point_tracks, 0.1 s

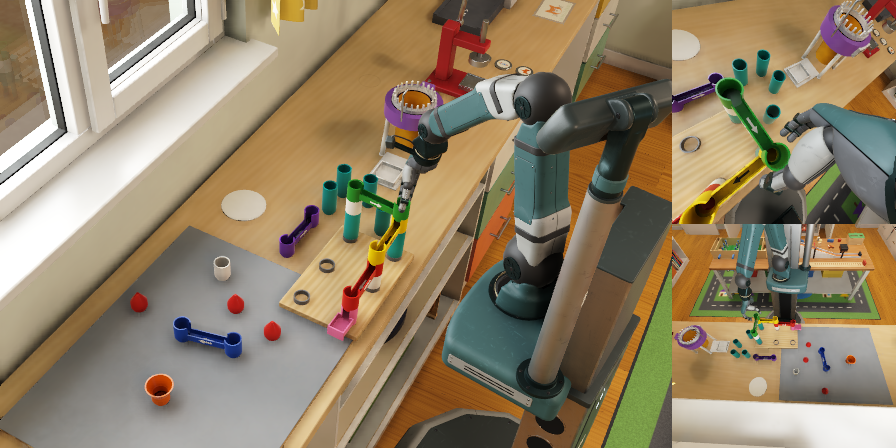R 155 -50 2052, -27 92 28, 11 -26 96, 66, tips 15 6 124, 21 87 126, 4 88 125. Base. Camera 1573, 5 -72 -70
0: (417.6, 152.0, 2.018)
1: (401.4, 205.7, 2.010)
2: (402.9, 196.9, 2.093)
3: (0.015, 0.006, 0.124)
4: (0.021, 0.087, 0.126)
5: (0.004, 0.088, 0.125)
base: (0.000, 0.000, 0.000)

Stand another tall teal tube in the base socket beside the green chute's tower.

0: (416.7, 148.8, 2.007)
1: (400.9, 202.8, 1.998)
2: (402.0, 194.1, 2.081)
3: (0.015, 0.007, 0.124)
4: (0.021, 0.087, 0.125)
